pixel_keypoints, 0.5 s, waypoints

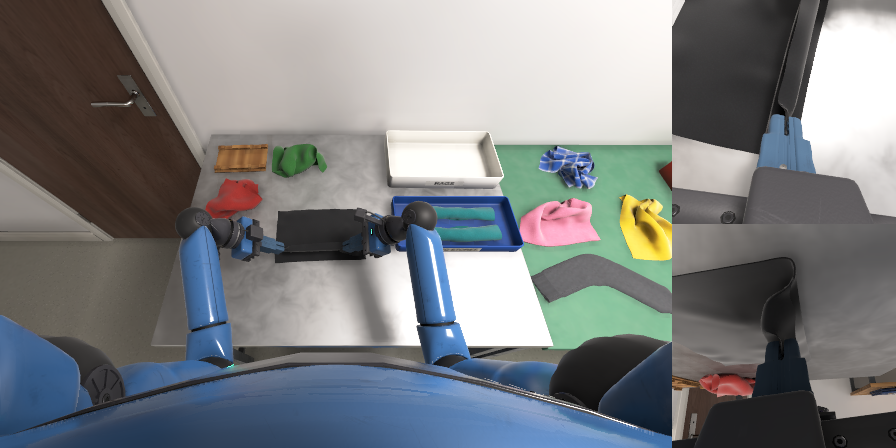R 36 60 802, -64 32 70, 0 91 -42, 2. L -156 64 801, 66 28 69, 14 87 -48, 2. Base. Head 0 60. Camera 785, 0 -50 -87

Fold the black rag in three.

R548534469513548471514556476 L398539469439558476440551470 B500500500
